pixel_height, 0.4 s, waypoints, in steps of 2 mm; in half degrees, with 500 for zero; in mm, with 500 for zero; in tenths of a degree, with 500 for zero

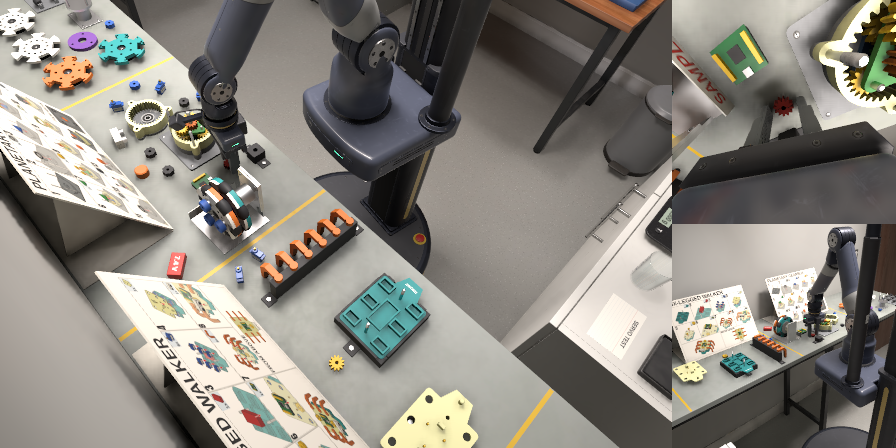R -188 785 659, 0 100 0, -54 0 84, 37. Base. Camera 1669, 5 84 54, 100 -6 0

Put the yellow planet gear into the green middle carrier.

R234139477 B500500500
